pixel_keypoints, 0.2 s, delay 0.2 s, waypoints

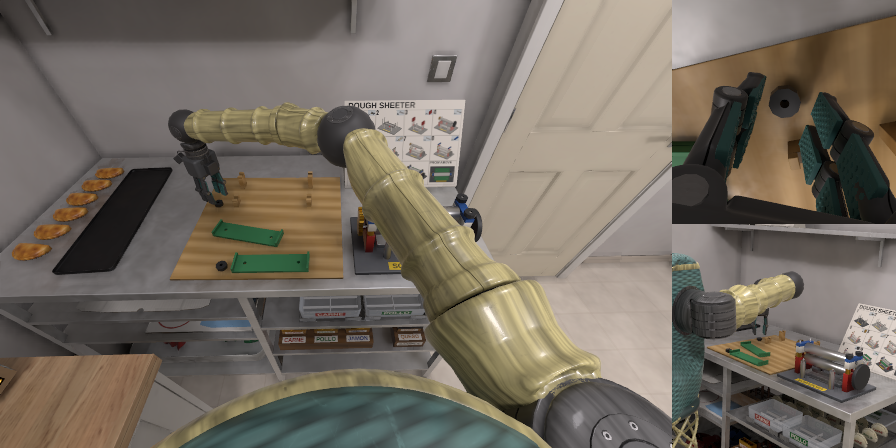R -404 -102 901, 0 71 71, 48 -62 62, 41. Base. Head -19 45. Camera 1493, 0 -70 -71

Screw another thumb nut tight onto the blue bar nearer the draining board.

R366406501372461501386445501 B500500500
